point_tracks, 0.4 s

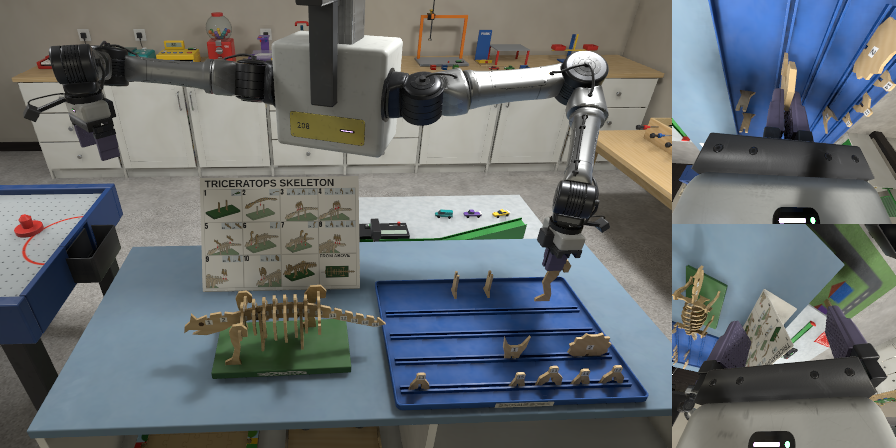R -516 -169 1000, 0 85 53, -73 -37 58, 94. L 510 93 1081, 0 84 54, 5 54 -84, 6. Base. Camera 813, 0 -84 -53
0: (81.8, 90.1, 0.936)
1: (109.4, 152.6, 0.967)
2: (87.0, 138.4, 1.033)
10: (566.2, 219.3, 1.016)
11: (554.6, 265.9, 1.070)
12: (549.8, 259.3, 1.092)
base: (0.000, 0.000, 0.000)

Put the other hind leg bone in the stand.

0: (81.6, 89.9, 0.935)
1: (109.2, 152.5, 0.966)
2: (86.8, 138.3, 1.032)
10: (537.3, 211.7, 0.977)
11: (526.2, 259.7, 1.033)
12: (522.8, 254.5, 1.050)
